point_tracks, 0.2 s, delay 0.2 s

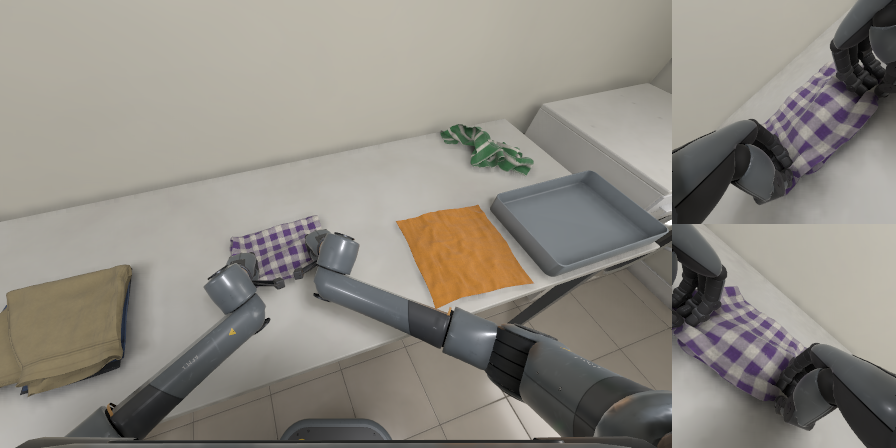R -51 98 800, -2 59 81, -37 -75 55, 6, tips 17 40 121, 25 62 123, 6 62 123, -14 62 121. L -214 148 762, -3 60 80, 26 78 -57, 1, tips 18 -43 120, 25 -59 123, 6 -61 123, -14 -61 121. Base. Head 0 52. Camera 1504, 0 -62 -78
0: (314.6, 234.0, 0.704)
1: (317.8, 262.6, 0.793)
2: (314.7, 254.8, 0.808)
3: (0.017, 0.040, 0.121)
4: (0.025, 0.062, 0.123)
5: (0.006, 0.062, 0.123)
6: (-0.014, 0.062, 0.121)
10: (242.3, 256.4, 0.666)
11: (253.2, 283.2, 0.756)
12: (252.4, 276.2, 0.768)
13: (0.018, -0.043, 0.120)
14: (0.025, -0.059, 0.123)
15: (0.006, -0.061, 0.123)
16: (-0.014, -0.061, 0.121)
base: (0.000, 0.000, 0.000)
head: (-0.001, 0.902)

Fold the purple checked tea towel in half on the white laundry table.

0: (315.0, 235.2, 0.708)
1: (318.0, 262.8, 0.799)
2: (315.6, 256.8, 0.810)
3: (0.019, 0.054, 0.115)
4: (0.024, 0.051, 0.120)
5: (0.006, 0.057, 0.122)
6: (-0.014, 0.060, 0.121)
10: (242.7, 257.3, 0.669)
11: (253.5, 284.0, 0.759)
12: (252.7, 277.3, 0.770)
13: (0.019, -0.051, 0.117)
14: (0.024, -0.051, 0.121)
15: (0.006, -0.057, 0.122)
16: (-0.014, -0.058, 0.121)
head: (-0.003, 0.902)
